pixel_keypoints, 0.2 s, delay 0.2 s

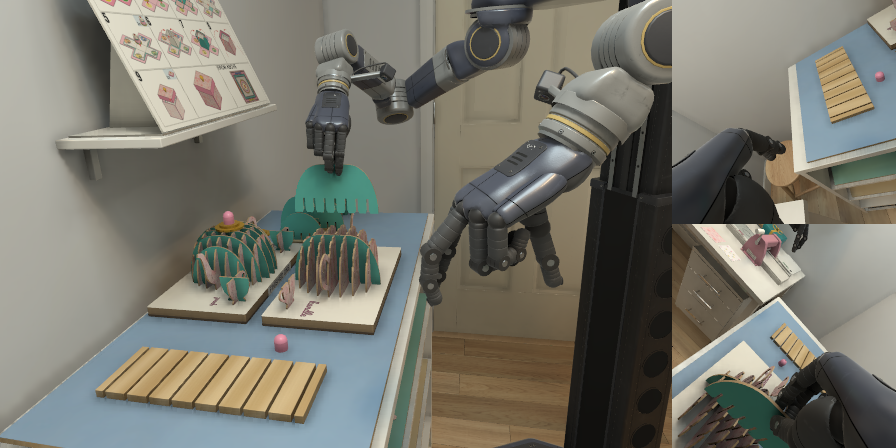R 1 -107 941, -2 94 33, -9 33 -94, 0, tips 15 41 124, 20 56 125, 4 53 122, -10 41 66, -22 39 60. L 149 55 478, 6 94 32, 99 -9 7, 96, tips 15 12 123, 24 -105 125, 6 -106 126, -10 -40 66, -21 -39 60. Base. Camera 436, -6 -95 -32

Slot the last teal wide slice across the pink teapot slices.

R505334488504429491503434485t501514495i500494498m501494497r500500500l500500500 L661399500t500500500i500499500m500500500r500500500l500500500 B500500500
